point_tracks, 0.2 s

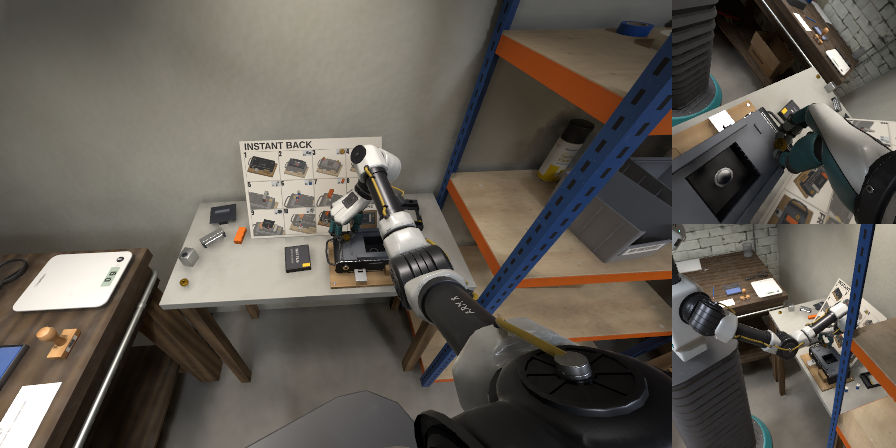R 31 35 798, 0 69 72, -90 32 -30, 14, tips 15 33 124, 24 62 125, 6 61 125, -10 40 63, -21 40 57. Base. Head -26 46. Camera 1537, 0 -69 -72
0: (346.9, 203.9, 0.712)
1: (350.9, 233.2, 0.804)
2: (340.5, 237.1, 0.793)
3: (0.015, 0.033, 0.124)
4: (0.024, 0.062, 0.125)
5: (0.006, 0.061, 0.125)
6: (-0.010, 0.040, 0.063)
7: (-0.021, 0.040, 0.057)
base: (0.000, 0.000, 0.000)
head: (-0.450, 0.798)

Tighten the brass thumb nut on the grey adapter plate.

0: (347.6, 204.2, 0.711)
1: (349.8, 235.5, 0.797)
2: (342.8, 235.6, 0.797)
3: (0.017, 0.051, 0.118)
4: (0.023, 0.053, 0.122)
5: (0.005, 0.052, 0.122)
6: (-0.010, 0.040, 0.062)
7: (-0.021, 0.040, 0.055)
